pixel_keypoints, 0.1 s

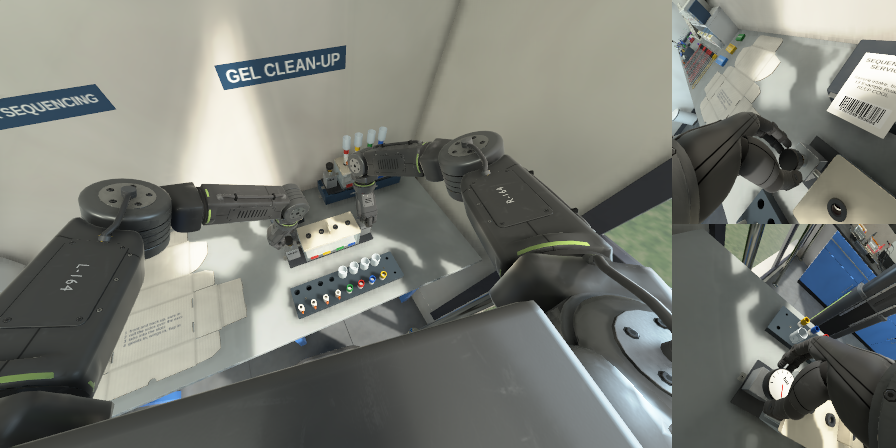R 102 -32 764, -7 31 95, 27 92 -28, 44, tips 12 11 105, 20 67 106, 5 67 105, -8 34 56, -18 33 50. L -154 51 709, 27 49 83, 95 -28 -14, 31, tips 13 -17 105, 20 -62 106, 5 -61 105, -8 -34 55, -18 -33 49. Base. Head -14 56. Camera 1531, 0 -56 -83

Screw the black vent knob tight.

R537463501526474498531496502t500499500i500499500m500500500r500500500l500500500 L431494500460518499442526501t500500500i500500500m500500500r500500500l500500500 B500500500
